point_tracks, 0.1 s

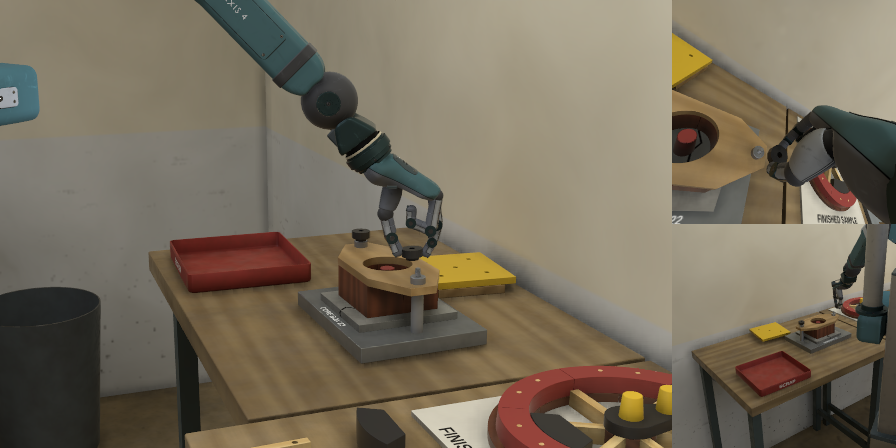R 106 33 1315, 0 97 24, 100 0 -3, 14, tips 16 27 124, 15 67 125, 6 45 63. Base. Camera 1361, 0 -97 -24
0: (412.5, 161.9, 1.285)
1: (399.1, 246.6, 1.315)
2: (423.3, 246.7, 1.314)
3: (0.016, 0.027, 0.124)
4: (0.015, 0.067, 0.125)
5: (0.006, 0.045, 0.063)
base: (0.000, 0.000, 0.000)

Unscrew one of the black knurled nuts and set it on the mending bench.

0: (405.8, 170.7, 1.244)
1: (397.2, 258.0, 1.274)
2: (412.1, 258.3, 1.272)
3: (0.016, 0.036, 0.122)
4: (0.017, 0.057, 0.122)
